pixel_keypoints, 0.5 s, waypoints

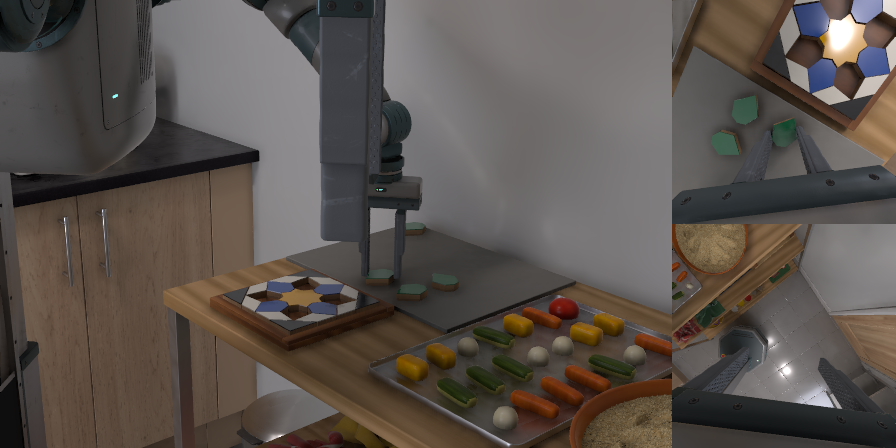R 11 -25 570, -1 95 32, -10 31 -94, 128. L 80 79 1652, 0 95 32, -98 -6 18, 45. Base. Camera 1487, 1 -95 -32

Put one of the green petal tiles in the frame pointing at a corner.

R520137500 L514458453495562447529560459 B500500500
